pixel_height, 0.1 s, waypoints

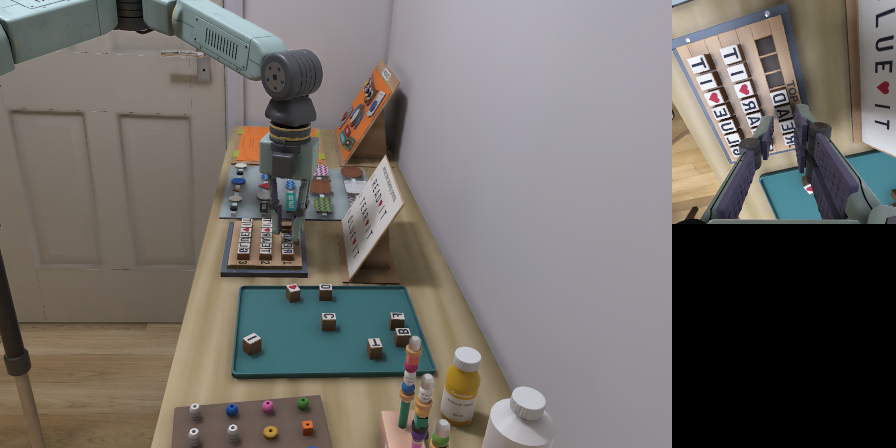R -53 429 857, 0 100 0, 98 0 -18, 22. Base. Camera 493, 3 44 90, 100 -6 0

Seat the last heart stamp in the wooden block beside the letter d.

R286234068500537500503 B500500500
